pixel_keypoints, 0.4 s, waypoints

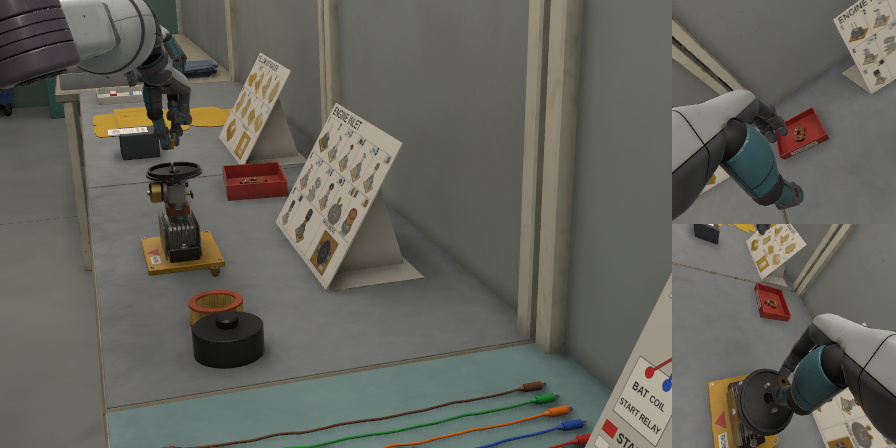R -328 -171 1768, 2 95 30, 42 -29 86, 4, tips 22 41 153, 24 74 155, 9 55 79. L -437 -351 2130, 2 95 32, -96 10 -24, 80, tips 21 -8 153, 34 -108 155, 9 -108 154. Base. Camera 628, -3 -95 -31

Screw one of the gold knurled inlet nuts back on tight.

R331292508334382510339379507t502513497i502488496m500500500 L314204499298281499337278499t500500500i501500500m500500500 B500500500
